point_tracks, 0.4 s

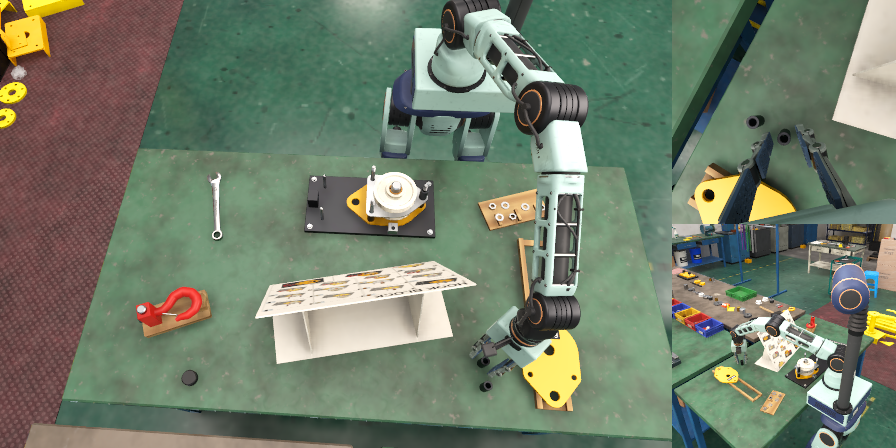R 338 306 1023, -14 55 82, -65 -68 35, 42. Base. Camera 1096, -2 -44 -90
0: (509.6, 341.3, 0.925)
1: (496.0, 370.3, 1.013)
2: (475.2, 348.8, 1.034)
base: (0.000, 0.000, 0.000)

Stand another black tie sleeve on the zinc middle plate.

0: (509.4, 340.9, 0.925)
1: (491.5, 365.7, 1.017)
2: (479.5, 353.3, 1.029)
